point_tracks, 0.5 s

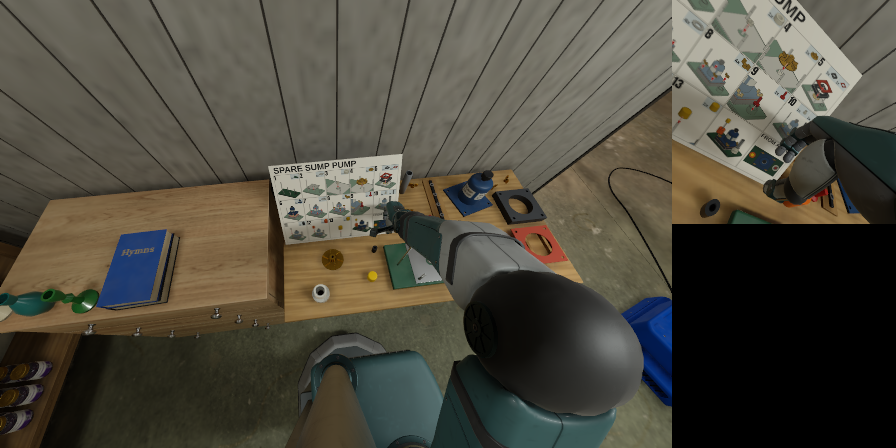R 177 0 761, 0 45 89, 9 -89 45, 36, tips 15 21 125, 24 72 126, 6 72 125. Base. Head 83 62. Camera 1635, 0 -47 -88
0: (395.4, 204.2, 0.654)
1: (387.2, 230.3, 0.748)
2: (386.9, 215.6, 0.773)
3: (0.015, 0.021, 0.125)
4: (0.024, 0.072, 0.126)
5: (0.006, 0.072, 0.125)
base: (0.000, 0.000, 0.000)
head: (1.451, 1.081)

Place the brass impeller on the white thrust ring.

0: (367.4, 211.5, 0.641)
1: (363.8, 237.4, 0.735)
2: (361.9, 222.3, 0.761)
3: (0.015, 0.021, 0.124)
4: (0.024, 0.072, 0.125)
5: (0.006, 0.073, 0.125)
